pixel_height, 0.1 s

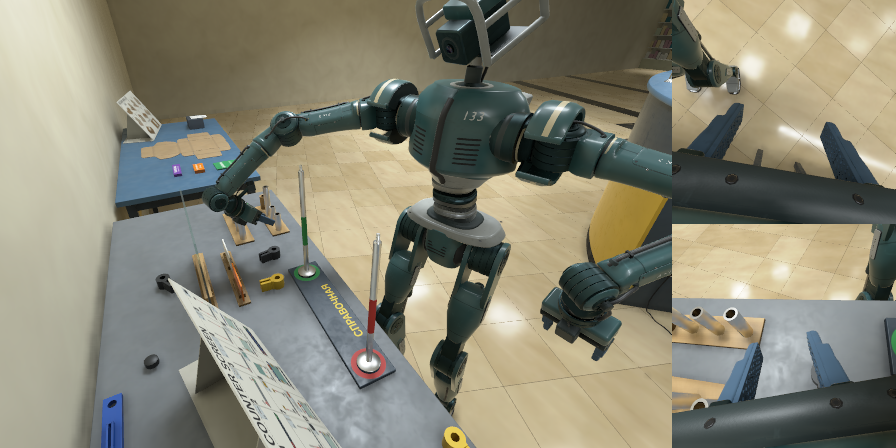R -240 589 998, 55 64 53, 69 0 -72, 48. L 476 554 464, 36 90 26, 58 0 -81, 82. Base. Camera 721, 0 52 85, 100 0 0

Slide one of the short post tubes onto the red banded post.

R265216112506485495500 L571337167 B500500500
